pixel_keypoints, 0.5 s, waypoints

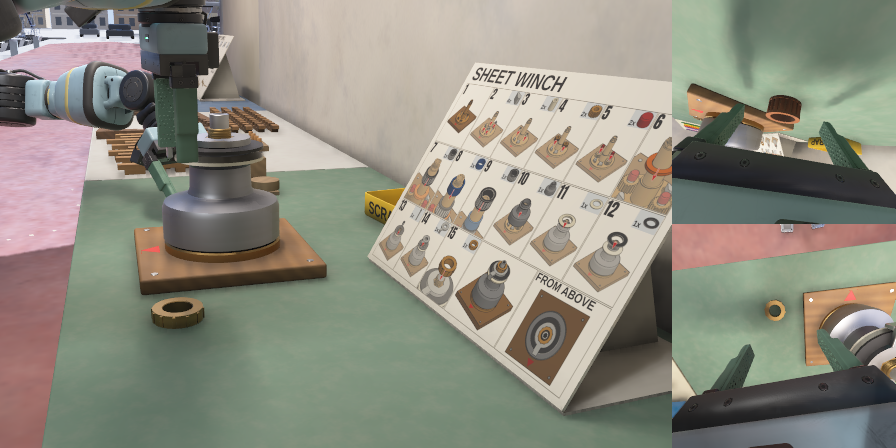R -168 -86 731, -1 96 28, -41 -26 88, 88. L -222 -56 1148, 51 82 -27, 68 -19 71, 105. Base. Camera 1110, 1 -96 -27

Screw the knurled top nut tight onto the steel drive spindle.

R334407519354596522326550515 L334364500 B500500500
